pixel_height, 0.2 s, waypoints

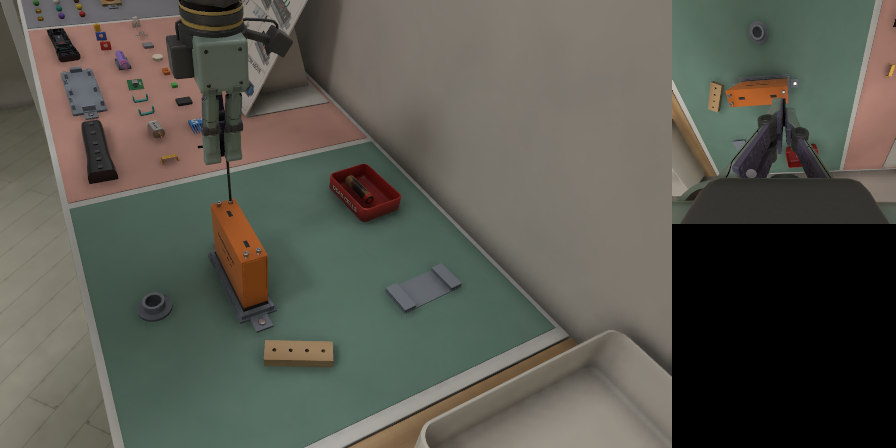R -110 358 531, 0 100 -1, -40 1 92, 2. Base. Camera 551, 6 66 75, 100 -9 0

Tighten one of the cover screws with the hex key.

R221145192500558500498 B500500500
